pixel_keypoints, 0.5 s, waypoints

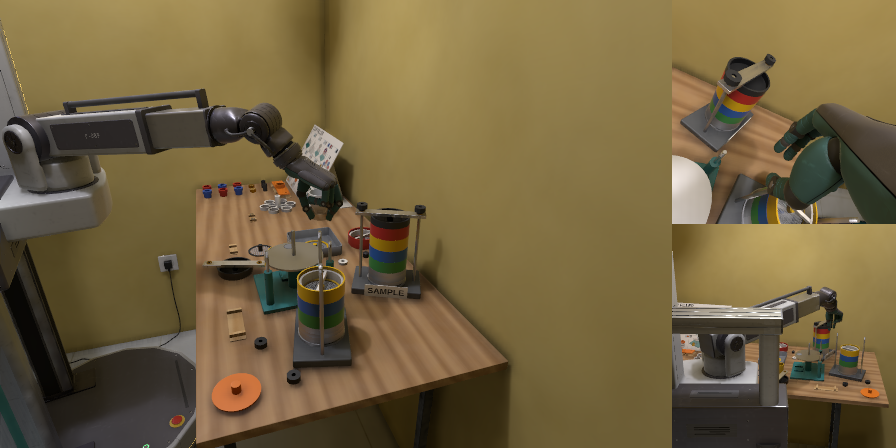R -35 -23 888, 2 92 40, 100 1 -6, 25, tips 15 28 122, 24 68 123, 7 67 123, -9 31 78, -18 32 70. Base. Camera 1376, 0 -91 -40

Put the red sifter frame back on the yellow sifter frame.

R493425699487489691501490689t500500500i500500500m500500500r500500500l500500501 B500500500
